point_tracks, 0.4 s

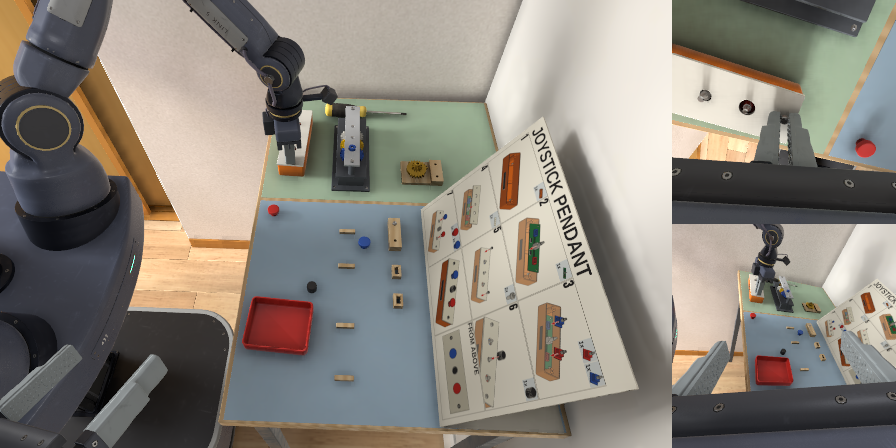R -214 132 395, 35 -54 77, 90 -5 -44, 110. L -99 -147 917, -2 57 82, 15 81 -56, 7. Base. Camera 1524, 1 -57 -82
0: (-25.2, 499.5, 0.303)
1: (61.0, 359.1, 0.424)
2: (153.6, 372.5, 0.366)
10: (284.5, 110.6, 0.819)
11: (289.5, 159.3, 0.909)
12: (288.4, 150.1, 0.925)
base: (0.000, 0.000, 0.000)

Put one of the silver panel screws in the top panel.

0: (-25.2, 499.5, 0.303)
1: (61.1, 359.1, 0.424)
2: (153.6, 372.4, 0.366)
10: (284.5, 111.1, 0.819)
11: (286.9, 158.2, 0.912)
12: (291.1, 152.0, 0.923)
